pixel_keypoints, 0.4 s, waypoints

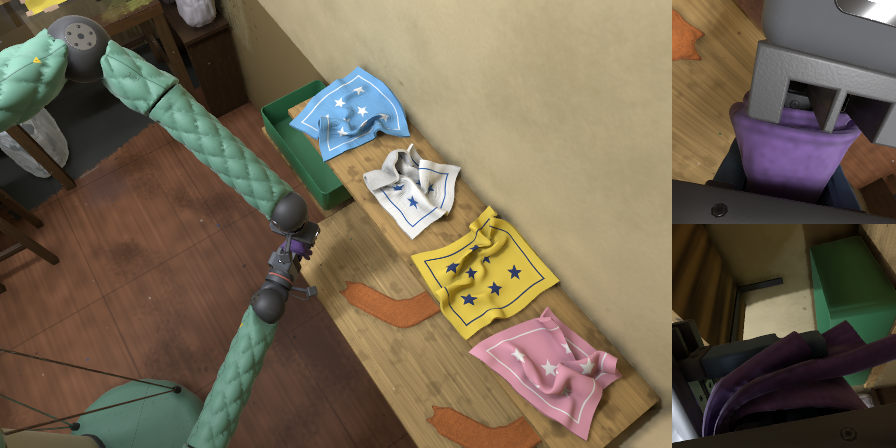R -85 21 1243, 39 -86 34, 6 39 92, 6. L -92 43 1256, 6 34 94, -92 -34 19, 41. Base. Camera 2079, -2 -43 -90

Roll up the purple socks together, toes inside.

R444578498463512495466518501 L457500501451516501476530500 B500500500
